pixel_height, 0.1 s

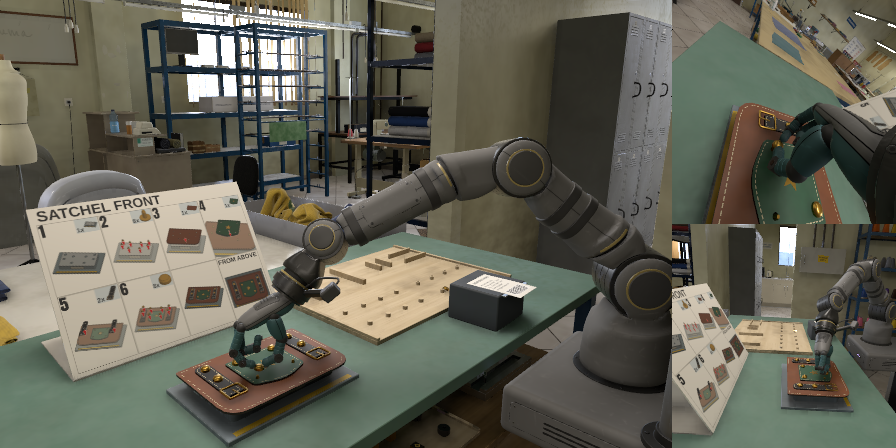R -122 394 698, -2 98 -18, -97 -7 -24, 4, tips 15 26 91, 16 48 92, 6 37 57. Base. Camera 450, 0 24 97, 100 1 0

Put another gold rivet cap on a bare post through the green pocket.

R255369052500500500496t500503499i500497498m500500500
